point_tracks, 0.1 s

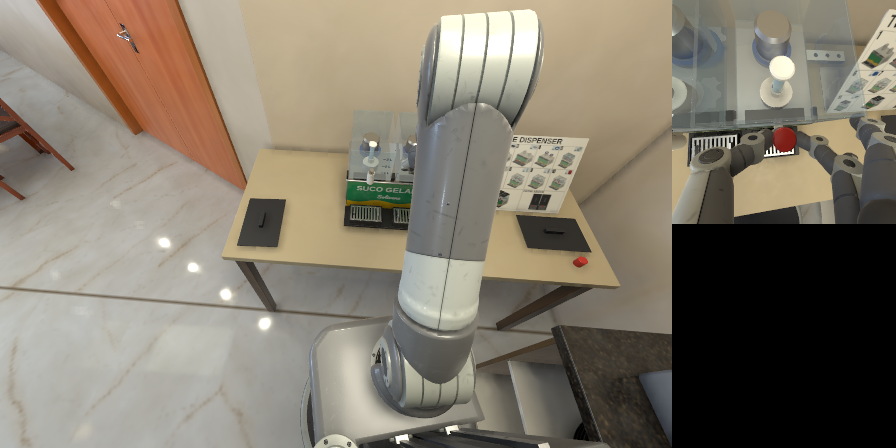R 292 -176 925, 19 15 97, 97 9 -21, 23, tips 0 -24 174, 30 94 176, 0 22 177, -30 96 176. Base. Camera 921, 0 -57 -82
0: (426.9, 156.5, 0.808)
1: (415.6, 170.1, 0.929)
2: (429.0, 170.8, 0.920)
3: (0.000, -0.024, 0.174)
4: (0.030, 0.094, 0.176)
5: (0.000, 0.022, 0.177)
6: (-0.030, 0.096, 0.176)
base: (0.000, 0.000, 0.000)

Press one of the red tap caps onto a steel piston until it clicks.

0: (425.7, 159.5, 0.817)
1: (416.9, 172.7, 0.937)
2: (425.5, 173.1, 0.931)
3: (0.000, -0.002, 0.165)
5: (0.000, -0.016, 0.159)
